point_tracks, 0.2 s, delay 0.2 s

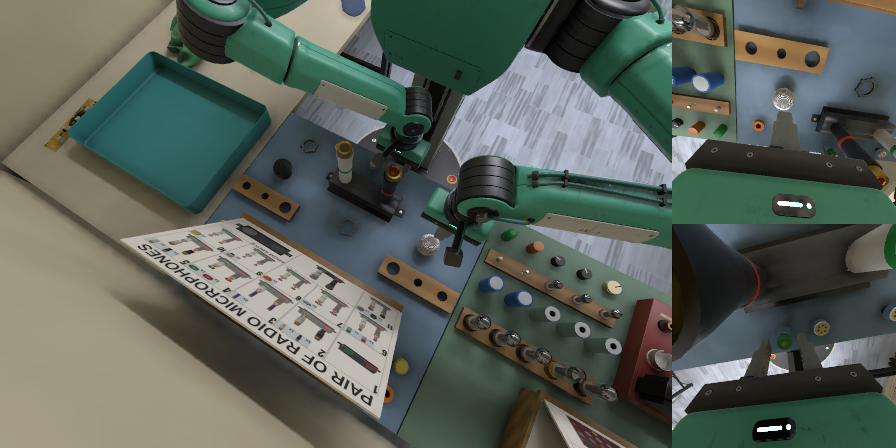R 156 -147 781, 3 34 94, -84 -50 20, 40. L 217 19 619, 4 33 94, -85 -49 21, 0. Base. Camera 745, -4 -33 -94
0: (403.5, 138.7, 0.668)
1: (405.1, 171.9, 0.775)
2: (384.8, 161.4, 0.787)
10: (461.3, 210.7, 0.506)
11: (435.9, 230.1, 0.621)
12: (444.8, 234.9, 0.616)
base: (0.000, 0.000, 0.000)

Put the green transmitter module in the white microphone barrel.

0: (403.3, 139.3, 0.671)
1: (398.2, 168.8, 0.782)
2: (391.4, 165.2, 0.786)
10: (461.2, 210.6, 0.506)
11: (435.9, 229.9, 0.621)
12: (444.9, 234.8, 0.616)
